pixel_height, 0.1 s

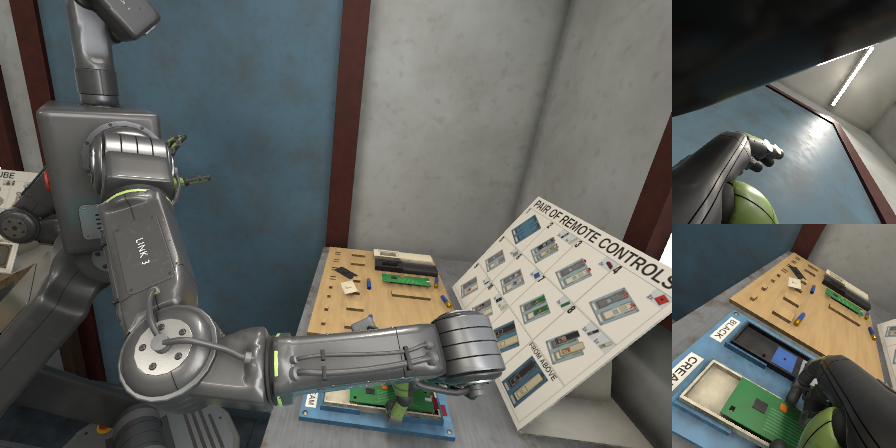R 112 419 408, -17 98 3, 8 -2 100, 22, tips 17 21 107, 17 72 108, 6 43 69, -10 41 61, -21 40 55. L -367 172 927, 82 -49 29, 50 86 6, 96, tips 15 12 123, 21 -106 124, 4 -106 125, -13 -107 122, -28 -104 102. Base. Camera 435, 3 33 94, 100 -8 0

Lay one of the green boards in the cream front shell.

R387397017500500500499t500500499i500499500m500500501r500500500l500500500 Lt500500500i500500500m500500500r500500500 B500500500
